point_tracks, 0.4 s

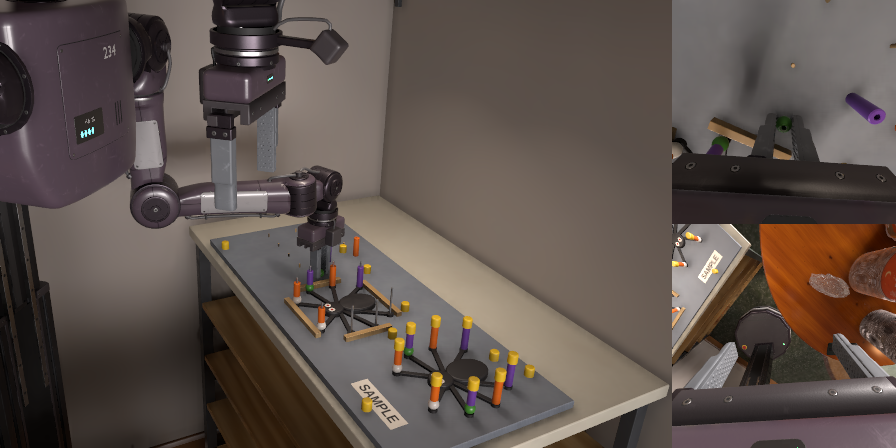R -93 -49 712, -4 91 40, -24 38 -89, 110. L -36 104 1524, -4 91 41, 62 -29 73, 17. Base. Camera 745, 4 -91 -40
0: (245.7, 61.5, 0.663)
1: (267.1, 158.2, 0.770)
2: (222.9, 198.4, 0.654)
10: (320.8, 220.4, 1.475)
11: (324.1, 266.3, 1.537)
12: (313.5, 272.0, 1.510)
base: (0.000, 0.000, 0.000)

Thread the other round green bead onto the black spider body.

0: (245.6, 61.3, 0.663)
1: (266.9, 158.0, 0.770)
2: (222.8, 198.1, 0.654)
10: (324.1, 197.4, 1.432)
11: (325.0, 246.7, 1.489)
12: (319.2, 249.7, 1.474)
